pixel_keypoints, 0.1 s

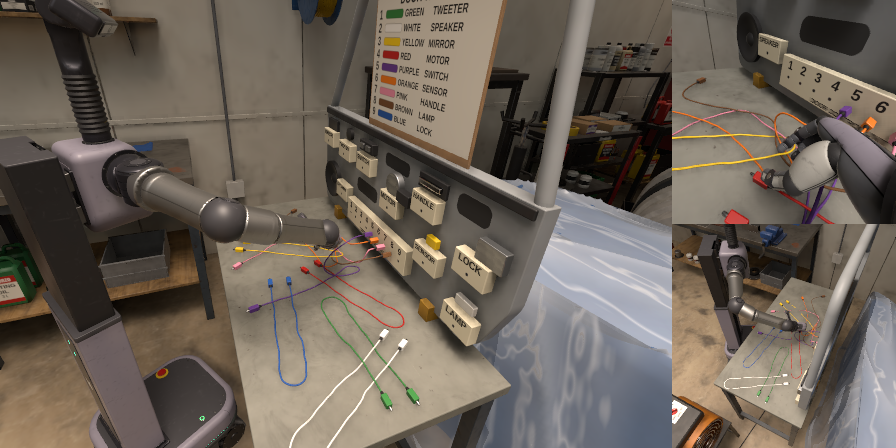R -47 70 1096, -46 50 74, 70 -31 65, 16, tips 13 19 104, 13 59 106, 5 36 62, -9 33 55. Base. Camera 673, 3 -88 -48

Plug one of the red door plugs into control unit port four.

R505525507481551508493543512t500500500i500500500m500500500r500500500 B500500500
